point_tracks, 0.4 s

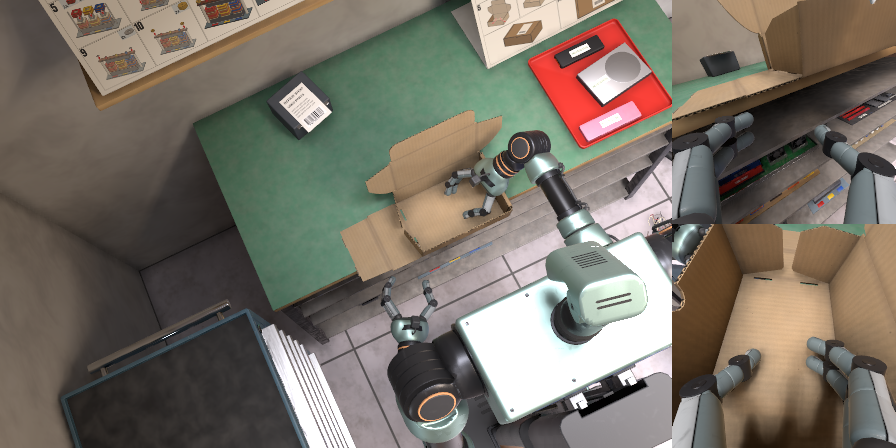R 297 -54 1789, -53 49 70, -51 -84 20, 50, tips 0 -34 146, 12 33 147, -12 32 147. L 176 148 1811, 2 -90 43, 99 7 12, 67, tips 0 43 146, 12 -41 146, -12 -41 146. Base. Camera 2571, -13 -28 -95
0: (493.0, 173.7, 1.706)
1: (467.2, 212.5, 1.782)
2: (451.3, 188.3, 1.796)
3: (0.000, -0.034, 0.146)
4: (0.012, 0.033, 0.147)
5: (-0.012, 0.032, 0.147)
10: (408.9, 331.8, 1.759)
11: (425.1, 285.2, 1.816)
12: (389.9, 282.9, 1.806)
13: (0.000, 0.043, 0.146)
14: (0.012, -0.041, 0.146)
15: (-0.012, -0.041, 0.146)
base: (0.000, 0.000, 0.000)

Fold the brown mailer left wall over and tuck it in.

0: (492.8, 174.5, 1.712)
1: (467.8, 213.9, 1.789)
2: (451.4, 189.2, 1.804)
4: (0.012, 0.033, 0.146)
5: (-0.012, 0.036, 0.148)
10: (401.4, 318.2, 1.746)
11: (418.1, 272.6, 1.807)
12: (383.2, 268.7, 1.791)
14: (0.012, -0.042, 0.146)
15: (-0.012, -0.042, 0.146)
